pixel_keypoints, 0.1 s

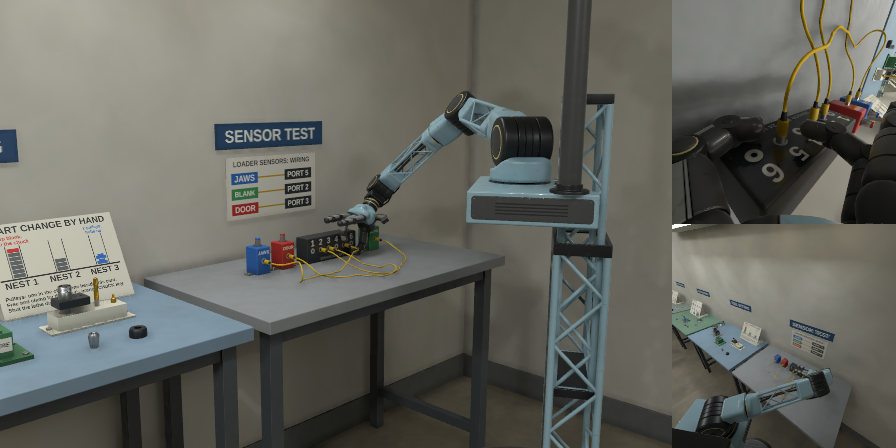R 41 78 2462, -46 77 -45, -43 -64 -64, 39, tips 0 -34 156, 30 121 160, 0 28 160, -30 124 157. Base. Camera 1397, 0 -98 -17

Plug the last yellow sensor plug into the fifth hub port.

R528490500517536503509519499t500497502i500505496m500500500r500500500 B500500500
